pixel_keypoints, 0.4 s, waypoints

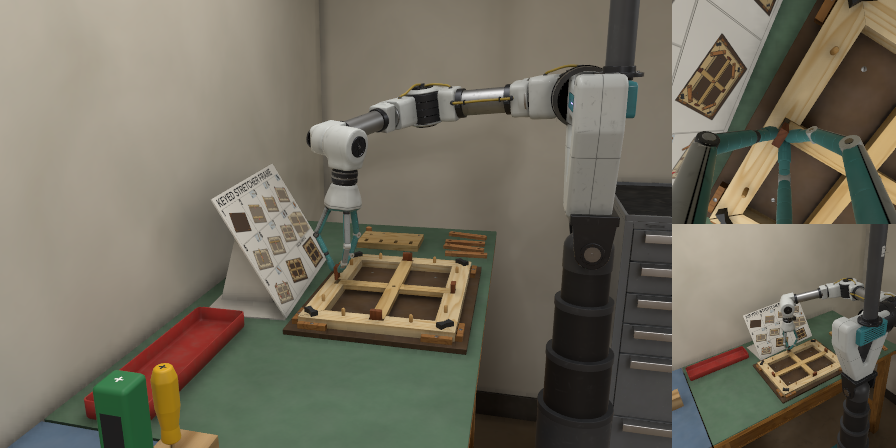R 7 101 1435, -5 95 29, 96 13 -24, 6, tips 0 -14 200, 5 4 198, -7 4 198. Base. Camera 556, -2 -96 -27

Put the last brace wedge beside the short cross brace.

R505498503499568502506571503t500510497i499493498m501494498 B500500500
